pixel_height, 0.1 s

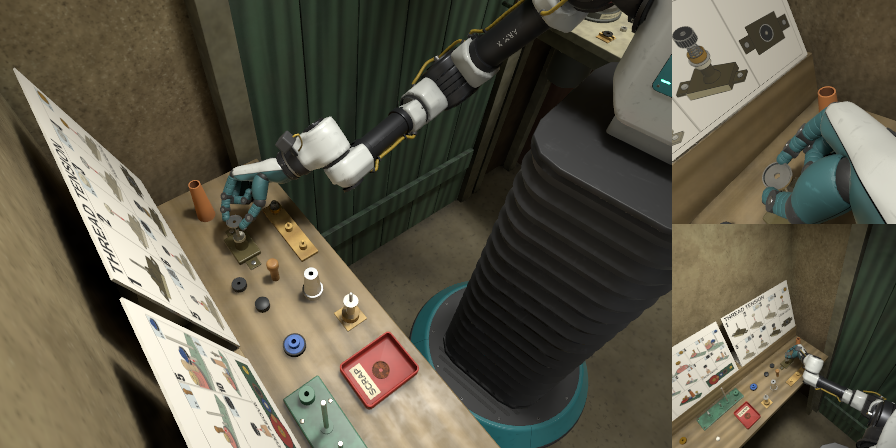R -199 679 515, -38 64 -66, -87 0 49, 13, tips 15 27 125, 15 66 126, 7 44 64, -10 42 58, -22 41 52. Base. Camera 774, -1 80 59, 100 1 0

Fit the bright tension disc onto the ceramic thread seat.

R235219091500500500487t501509498i501490498m500500500r500500500l500500500 B500500500
